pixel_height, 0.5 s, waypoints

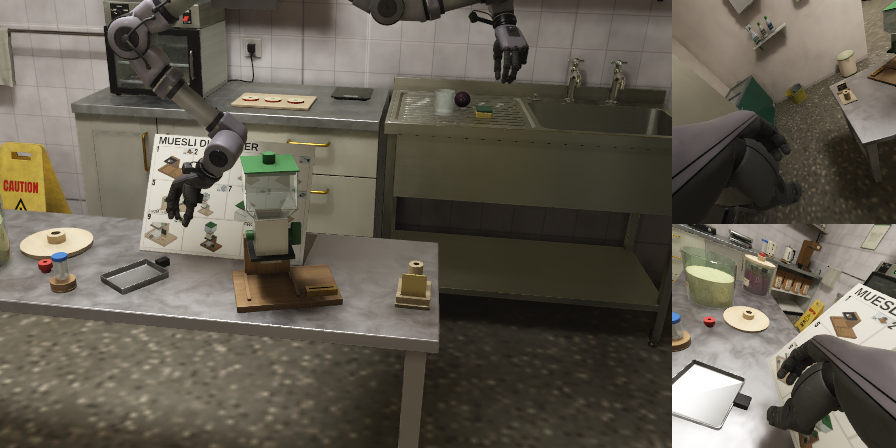R -362 630 1507, -20 97 -15, -66 -2 75, 38, tips 15 20 124, 23 74 125, 5 73 125, -11 40 66, -27 38 60. L 467 336 1865, -1 100 -2, -20 2 98, 39, tips 15 -20 124, 23 -74 125, 5 -74 125, -11 -40 66, -27 -38 60. Base. Camera 756, 1 39 92, 100 -3 0

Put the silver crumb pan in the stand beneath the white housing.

R164244063502484495501t500500500i500500500r500500500l500500499 L502076420500500500501t500500500i500500500m500500499r500500500l500500500 B500500500
